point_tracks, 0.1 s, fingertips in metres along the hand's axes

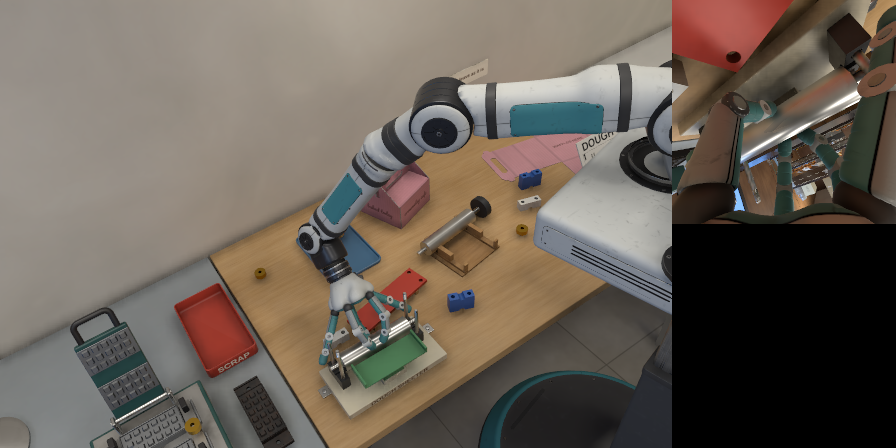R 80 246 1207, 47 88 -4, 25 -17 -95, 36, tips 0 -28 146, 114 -37 128, 13 22 145, -14 21 145, -110 -36 132. Base. Camera 1846, -13 -72 -69
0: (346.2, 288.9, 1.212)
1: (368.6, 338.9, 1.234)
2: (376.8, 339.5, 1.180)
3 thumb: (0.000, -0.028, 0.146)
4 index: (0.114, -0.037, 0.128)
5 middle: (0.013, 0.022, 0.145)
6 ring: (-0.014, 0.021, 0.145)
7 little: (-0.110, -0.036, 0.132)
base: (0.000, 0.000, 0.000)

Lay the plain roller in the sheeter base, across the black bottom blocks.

0: (346.8, 290.3, 1.214)
1: (370.1, 340.3, 1.230)
2: (376.3, 340.8, 1.190)
3 thumb: (0.000, -0.003, 0.132)
5 middle: (0.005, 0.004, 0.136)
6 ring: (-0.005, 0.002, 0.134)
7 little: (-0.111, -0.036, 0.132)
